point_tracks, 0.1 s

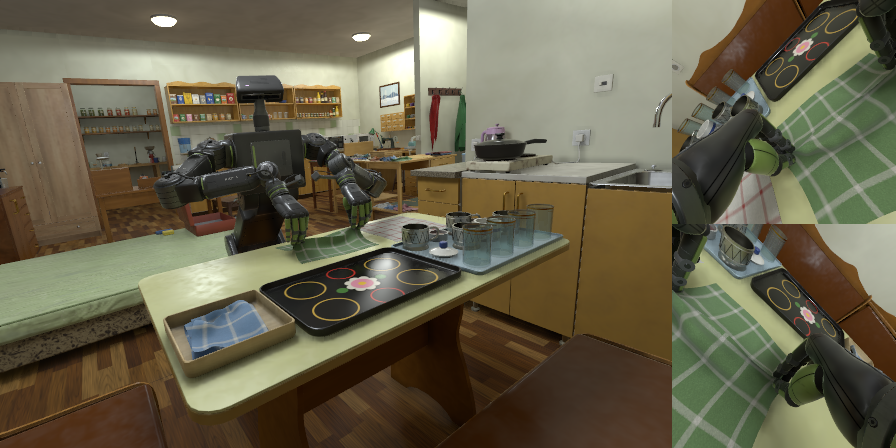R -106 46 1044, 9 98 19, 67 8 -74, 0, tips 16 34 123, 22 47 125, 5 45 124, -13 47 122, -28 49 110. L 63 5 1156, 9 97 20, -43 -15 89, 0, tips 16 -36 125, 23 -49 125, 5 -50 127, -12 -47 121, -28 -49 109. Base. Camera 328, -7 -97 -23
0: (294.7, 198.5, 1.021)
1: (297.3, 238.3, 1.052)
2: (301.3, 239.1, 1.037)
3: (0.016, 0.034, 0.123)
4: (0.022, 0.047, 0.125)
5: (0.005, 0.045, 0.124)
6: (-0.013, 0.047, 0.122)
7: (-0.028, 0.049, 0.110)
10: (351.2, 188.1, 1.131)
11: (352.7, 224.1, 1.165)
12: (355.7, 225.0, 1.147)
13: (0.016, -0.036, 0.125)
14: (0.023, -0.049, 0.125)
15: (0.005, -0.050, 0.127)
16: (-0.012, -0.047, 0.121)
17: (-0.028, -0.049, 0.109)
base: (0.000, 0.000, 0.000)

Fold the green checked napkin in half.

0: (293.3, 189.0, 1.017)
1: (296.9, 229.4, 1.045)
2: (300.9, 229.8, 1.030)
3: (0.017, 0.047, 0.119)
4: (0.020, 0.037, 0.120)
5: (0.005, 0.043, 0.123)
6: (-0.013, 0.048, 0.122)
10: (349.7, 179.8, 1.127)
11: (351.9, 216.4, 1.156)
12: (354.8, 217.0, 1.138)
13: (0.017, -0.058, 0.117)
14: (0.020, -0.038, 0.121)
15: (0.005, -0.042, 0.123)
16: (-0.012, -0.047, 0.122)
17: (-0.027, -0.050, 0.109)
